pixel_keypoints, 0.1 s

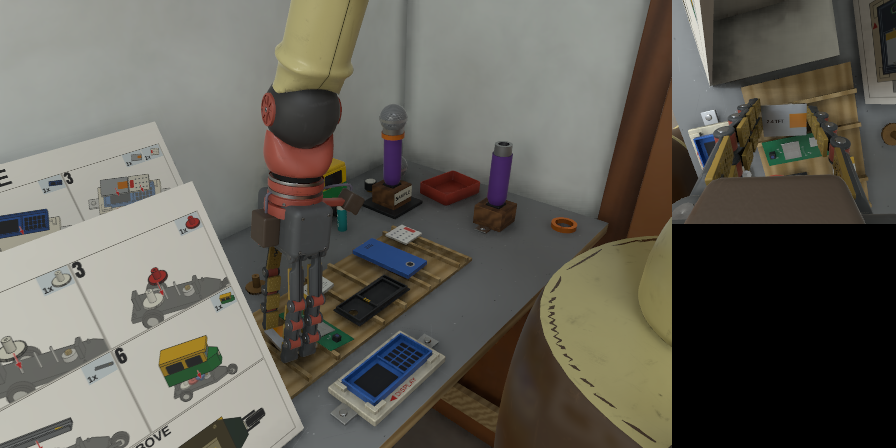R -66 133 663, -10 92 37, -57 -36 74, 58. Camera 492, -3 -87 -49

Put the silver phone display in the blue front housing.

R464512480469666484445619487
